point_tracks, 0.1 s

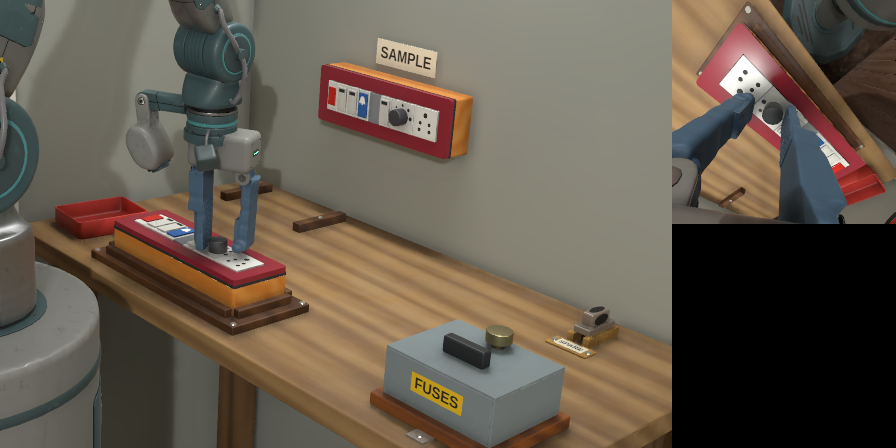R -165 19 1448, -7 94 34, -96 -16 24, 37. Camera 581, 7 -94 -33
0: (210.1, 148.5, 1.407)
1: (227.8, 241.3, 1.441)
2: (186.5, 234.1, 1.455)

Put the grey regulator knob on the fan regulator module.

0: (210.4, 144.1, 1.406)
1: (228.2, 237.0, 1.440)
2: (186.9, 229.7, 1.454)
